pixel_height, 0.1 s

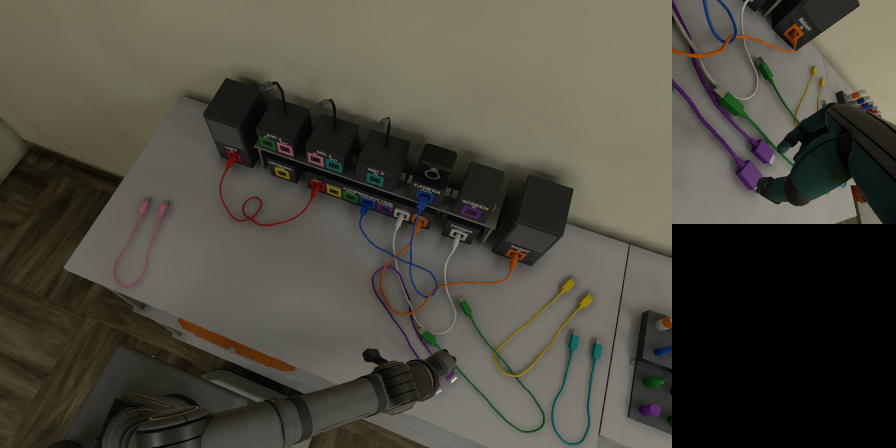R 174 942 126, 8 99 -13, 84 0 54, 19, tips 12 17 104, 13 61 105, 5 36 62. Base. Camera 1000, -1 91 42, 100 1 0

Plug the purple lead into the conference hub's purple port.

R432375048500503500498t500503500i500498499m500500500 B500500500
